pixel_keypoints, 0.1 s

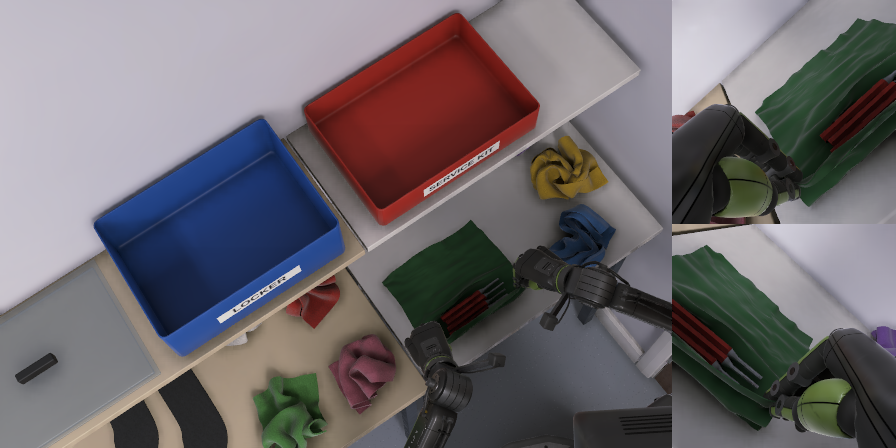R 383 121 1939, -4 33 94, -71 -67 21, 0, tips 14 47 124, 24 53 126, 3 49 125, -12 44 120, -28 49 109. L 201 245 1910, 12 24 96, 38 89 -27, 0, tips 13 -42 125, 21 -52 126, 4 -52 127, -13 -47 121, -27 -49 109. Base. Camera 1932, -10 -37 -92

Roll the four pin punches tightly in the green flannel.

R692550504687589501677576503t504529486i495480491m501494496r500500500l500501500 L592657504598681502594669503t502488496i499509497m500507496l500500500 B500500500
